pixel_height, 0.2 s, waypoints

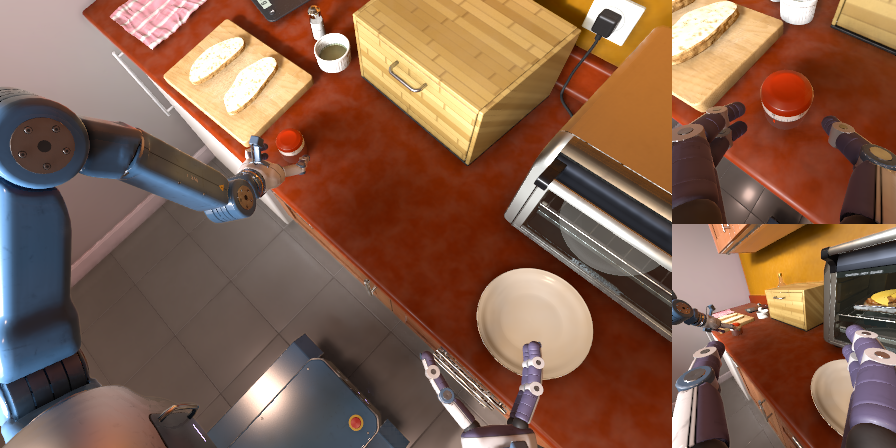R 107 641 31, -8 6 100, 99 10 8, 126, tips 0 -75 146, 12 74 147, -12 74 147. L -241 781 468, 20 64 74, 96 0 -27, 82, tips 0 50 146, 12 -49 147, -12 -49 147. Camera 830, -14 92 35, 99 15 0

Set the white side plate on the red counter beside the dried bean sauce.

R479357189500500500500i500500500m500500500 L273152077500501500502t500500500i500499500m500500500
